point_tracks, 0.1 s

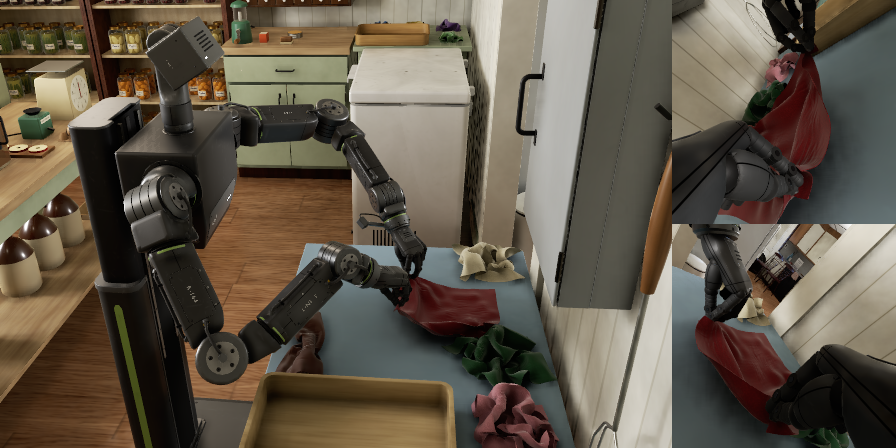R 131 165 1408, 25 80 54, 87 -43 23, 0, tips 11 36 105, 19 38 104, 3 44 106, -9 36 47, -18 35 43. L 175 126 1582, 8 93 37, -50 -28 82, 0, tips 12 -39 105, 21 -39 105, 2 -40 105, -8 -36 46, -18 -35 42. Base. Camera 1675, -3 -88 -47
0: (383.7, 256.3, 1.343)
1: (391.7, 301.4, 1.405)
2: (399.6, 297.2, 1.410)
3: (0.011, 0.036, 0.105)
4: (0.019, 0.038, 0.104)
5: (0.003, 0.044, 0.106)
6: (-0.009, 0.036, 0.047)
7: (-0.018, 0.035, 0.043)
10: (404.9, 229.3, 1.538)
11: (404.6, 273.4, 1.590)
12: (409.5, 276.3, 1.574)
13: (0.012, -0.039, 0.105)
14: (0.021, -0.039, 0.105)
15: (0.002, -0.040, 0.105)
16: (-0.008, -0.036, 0.046)
17: (-0.018, -0.035, 0.042)
base: (0.000, 0.000, 0.000)

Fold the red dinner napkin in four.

0: (383.7, 256.0, 1.341)
1: (391.7, 301.2, 1.404)
2: (399.6, 296.9, 1.409)
3: (0.014, 0.053, 0.098)
4: (0.018, 0.033, 0.102)
5: (0.004, 0.035, 0.101)
10: (404.1, 227.6, 1.536)
11: (404.3, 271.9, 1.589)
12: (409.3, 274.7, 1.572)
13: (0.014, -0.053, 0.099)
14: (0.017, -0.032, 0.101)
15: (0.004, -0.033, 0.101)
